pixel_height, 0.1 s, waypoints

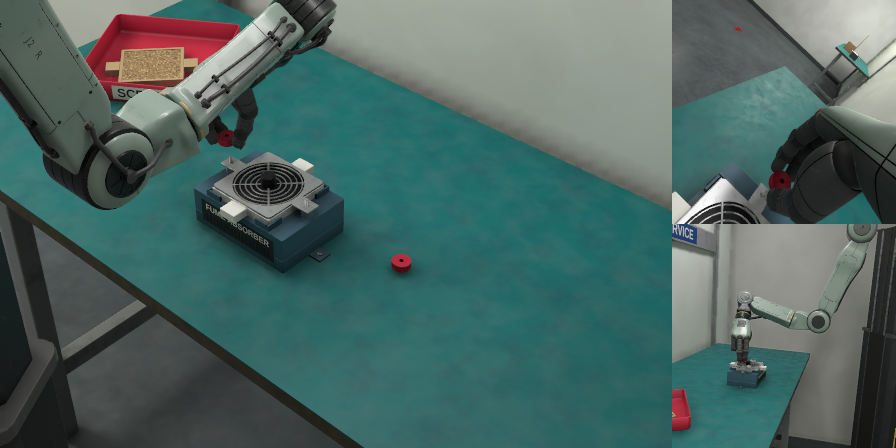R -152 864 1268, 0 100 1, -85 0 52, 18, tips 20 37 148, 31 74 150, 8 74 149, -13 52 67. Base. Camera 992, 1 63 78, 100 -1 0

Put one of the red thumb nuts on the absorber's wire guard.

R229138122499483500485t503520494i498490496m500491496r500500500 B500500500
